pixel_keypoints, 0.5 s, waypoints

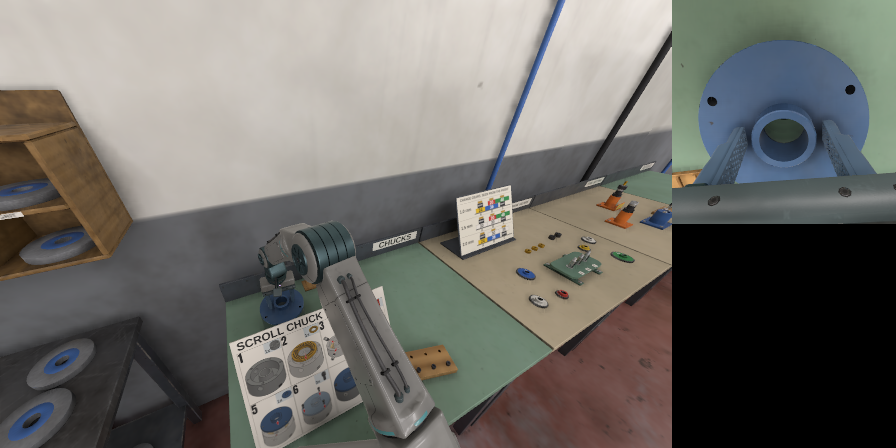R -201 287 827, 0 85 53, -93 19 -30, 70. Base. Camera 773, 0 -85 -53

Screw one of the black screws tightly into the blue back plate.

R441565470458597474434607471 B500500500
